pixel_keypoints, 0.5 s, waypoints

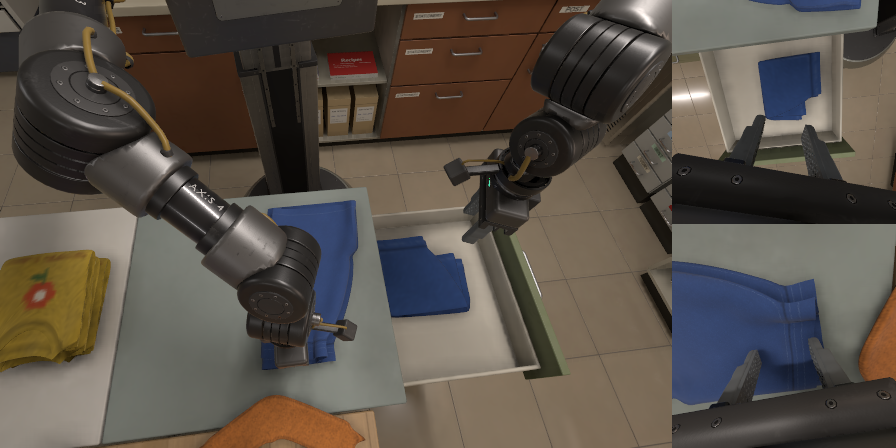R -73 201 618, -3 44 90, 12 90 -43, 57. L 223 -2 571, -11 46 88, 22 -85 48, 44. Base. Camera 1523, 3 -46 -89

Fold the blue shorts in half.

R460670475463642482466710490 L674435500 B500500500
